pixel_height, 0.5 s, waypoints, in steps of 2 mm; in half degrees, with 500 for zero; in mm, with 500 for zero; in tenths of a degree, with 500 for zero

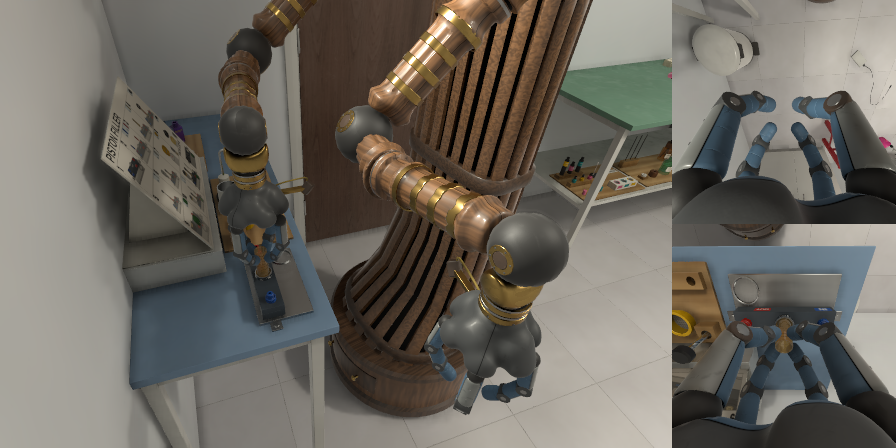R -150 605 643, 0 100 1, -44 1 -90, 19, tips 0 -19 178, 19 0 179, 0 19 178, -19 0 179. L 216 589 342, 0 100 2, 49 -2 87, 40, tips 0 30 179, 30 0 179, 0 -30 179, -30 0 179. Base. Camera 1514, 1 63 77, 100 -2 0

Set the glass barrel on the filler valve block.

R260251455500500500505t500497500i502500500m500503500r497500500 L468380462500500500501t500500500i500500500m500500500r500500500 B500500500
